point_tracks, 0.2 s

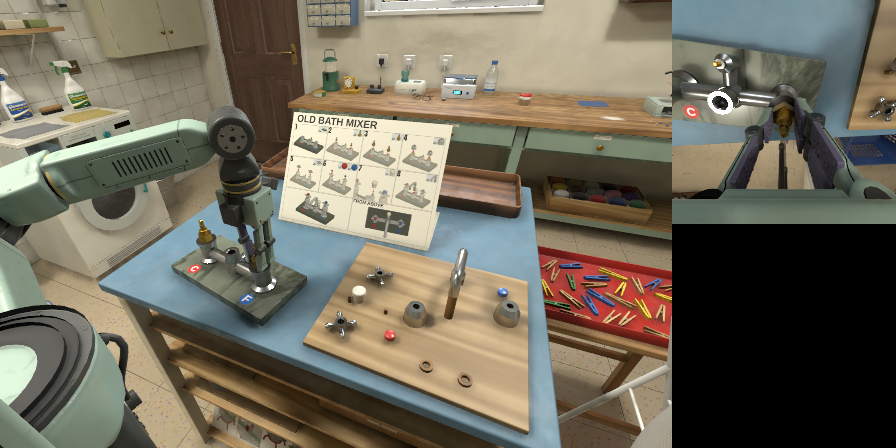R -154 62 644, 4 83 55, 89 23 -40, 25. Base. Camera 508, -4 -83 -56
0: (244.9, 201.7, 0.578)
1: (247.4, 251.8, 0.654)
2: (265.7, 258.0, 0.635)
base: (0.000, 0.000, 0.000)

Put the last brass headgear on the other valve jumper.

0: (245.1, 202.2, 0.579)
1: (254.4, 252.7, 0.652)
2: (258.6, 257.8, 0.638)
